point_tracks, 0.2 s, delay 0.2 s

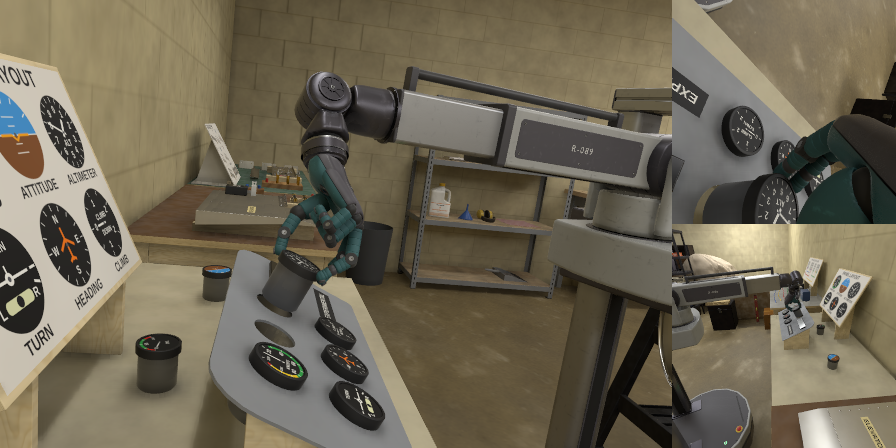R -41 48 668, -57 77 -29, 82 53 -19, 52, tips 15 13 123, 23 79 123, 6 79 123, -8 29 64, -17 31 57. Base. Camera 368, 11 -98 -18
0: (355.1, 189.9, 0.703)
1: (281.4, 244.8, 0.675)
2: (326.4, 275.0, 0.661)
3: (0.015, 0.013, 0.123)
4: (0.023, 0.079, 0.123)
5: (0.006, 0.079, 0.123)
6: (-0.008, 0.029, 0.064)
7: (-0.017, 0.031, 0.057)
base: (0.000, 0.000, 0.000)

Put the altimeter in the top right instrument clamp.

0: (351.9, 194.6, 0.704)
1: (282.5, 252.4, 0.674)
2: (318.0, 276.4, 0.663)
3: (0.016, 0.043, 0.115)
4: (0.022, 0.062, 0.120)
5: (0.005, 0.061, 0.118)
6: (-0.008, 0.029, 0.063)
7: (-0.016, 0.030, 0.058)
